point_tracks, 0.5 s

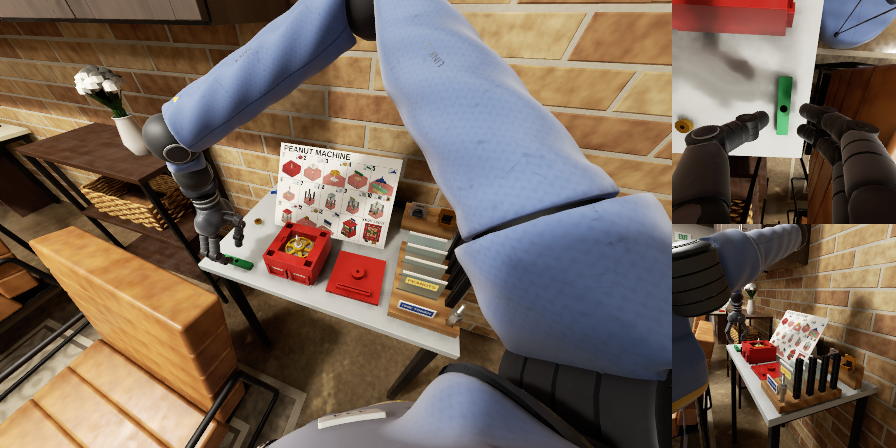R -320 77 684, 0 73 69, -34 65 -68, 38, tips 0 -31 176, 15 29 178, -15 29 178. Base. Head -19 43. Camera 575, 0 -72 -69
0: (215.8, 219.3, 0.602)
1: (236.4, 241.7, 0.704)
2: (223.9, 255.4, 0.664)
3: (0.000, -0.031, 0.176)
4: (0.015, 0.029, 0.178)
5: (-0.015, 0.029, 0.178)
base: (0.000, 0.000, 0.000)
head: (-0.326, 0.759)

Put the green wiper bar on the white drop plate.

0: (219.2, 226.6, 0.621)
1: (238.8, 247.1, 0.724)
2: (226.9, 260.7, 0.685)
4: (0.015, 0.030, 0.178)
